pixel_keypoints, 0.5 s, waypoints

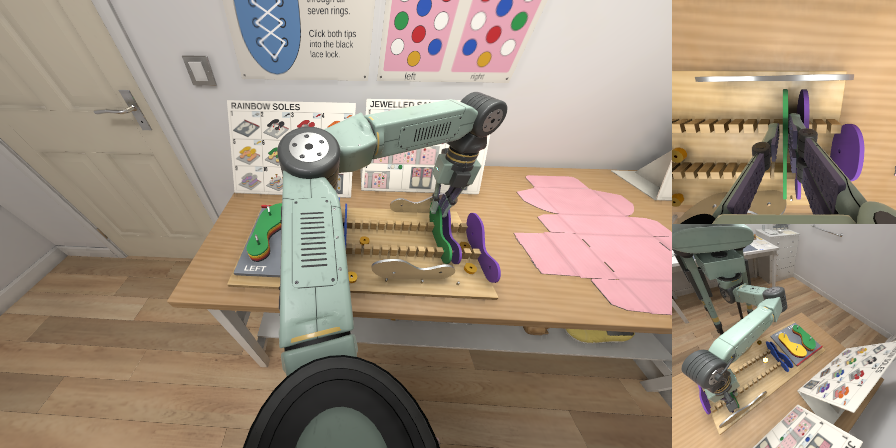R 286 -46 623, 0 71 71, 100 4 -4, 11. Base. Head 3 45. Camera 496, 0 -71 -71

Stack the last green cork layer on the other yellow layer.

R617418504597474503605475503 B500500500
